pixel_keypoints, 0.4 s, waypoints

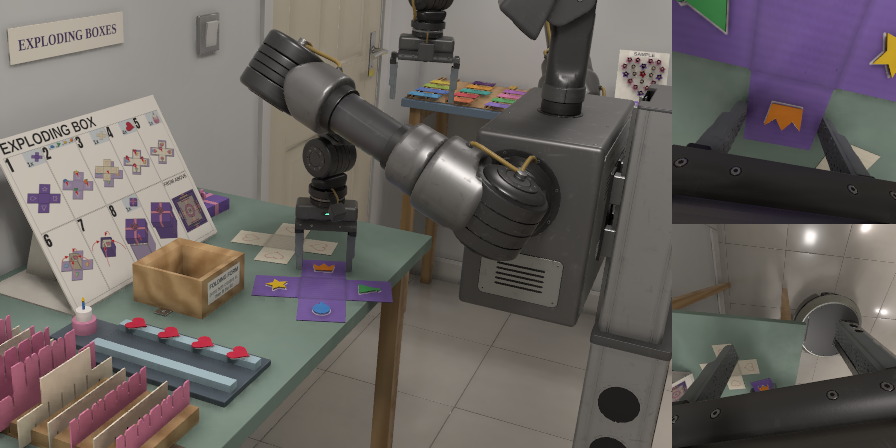R 179 -269 1779, -5 93 36, 99 9 -7, 110. L -22 73 1585, -5 93 36, -100 -5 0, 80. Base. Camera 653, 5 -93 -36

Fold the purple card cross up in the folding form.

R589220500 L501428484473520484524523484 B500500500
